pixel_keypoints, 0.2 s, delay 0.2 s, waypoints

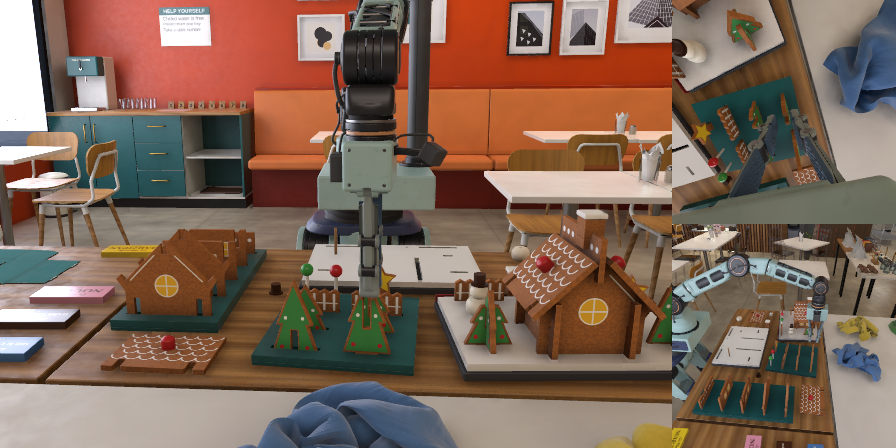R 46 70 795, 1 97 23, -16 23 -96, 25. Base. Camera 382, -1 -97 -24

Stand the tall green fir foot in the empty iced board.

R530482507532604507528622507 B500500500
